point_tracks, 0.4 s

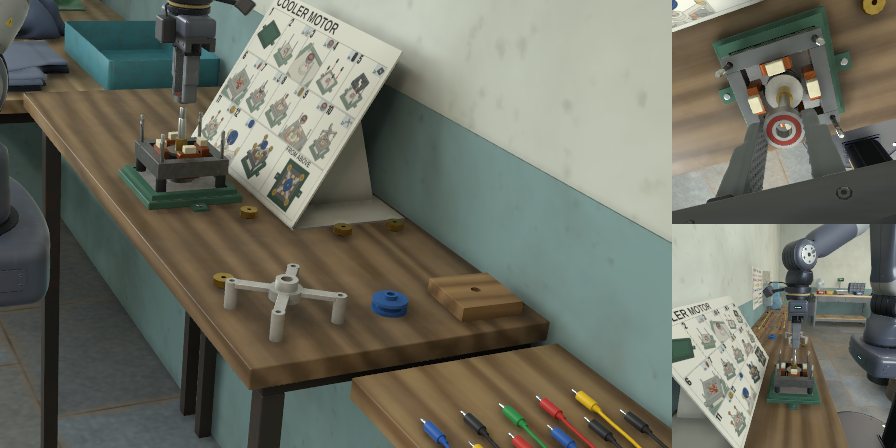R -228 -200 1686, -10 92 37, 46 37 -81, 31. Camera 1442, 10 -92 -37
0: (187.7, 10.8, 1.642)
1: (177.6, 85.5, 1.707)
2: (189.3, 94.8, 1.666)

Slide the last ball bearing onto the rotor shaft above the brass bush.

0: (187.4, 16.5, 1.644)
1: (180.9, 93.6, 1.697)
2: (185.5, 97.3, 1.681)
